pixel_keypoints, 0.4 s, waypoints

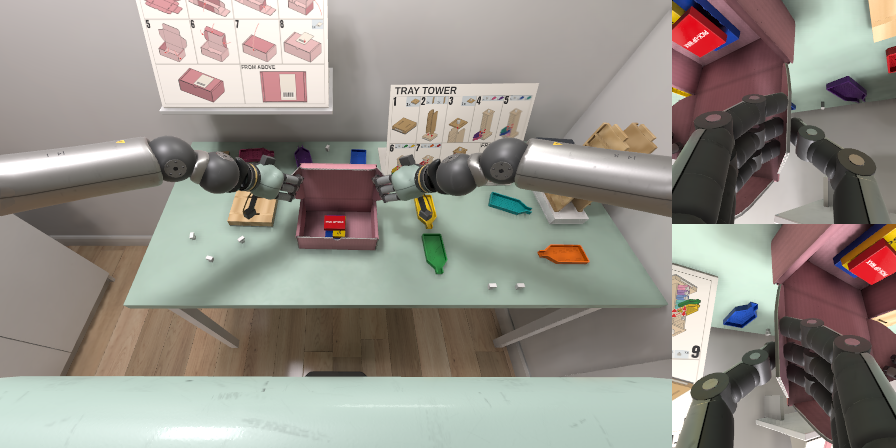R 125 -103 729, -43 -5 90, -79 50 -35, 0, tips 0 -10 145, 23 4 146, 0 6 145, -23 7 146. L -117 -105 732, 44 -4 90, -79 -50 36, 0, tips 0 9 145, 23 -5 146, 0 -6 147, -23 -8 146. Base. Head 0 56. Camera 1504, 0 -56 -83

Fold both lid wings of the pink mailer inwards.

R562443483546440494536444496t500520489i500491495m500492496r500488494 L439442487457440496464443500t500479488i500509496m500513494r500508498 B500500500
